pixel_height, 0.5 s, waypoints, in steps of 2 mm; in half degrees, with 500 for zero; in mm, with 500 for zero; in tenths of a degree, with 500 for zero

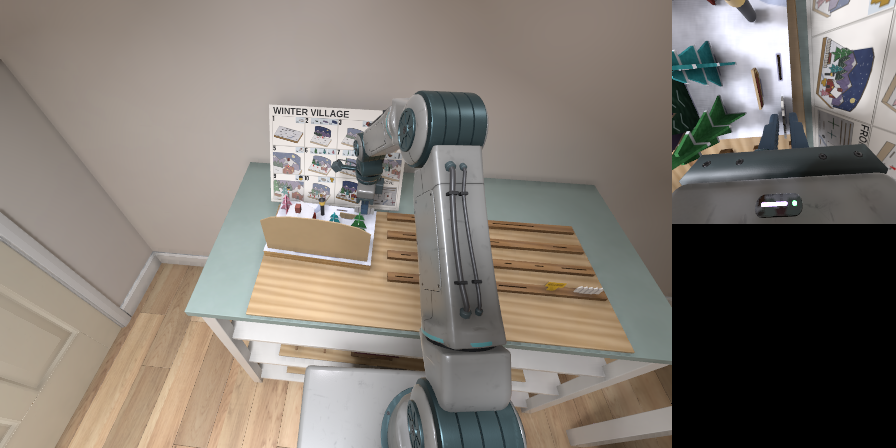R 87 683 636, 0 100 1, 16 -1 99, 14. Base. Camera 1543, 0 77 64, 100 0 0

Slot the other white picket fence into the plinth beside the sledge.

R389203455500499500500 B500500500
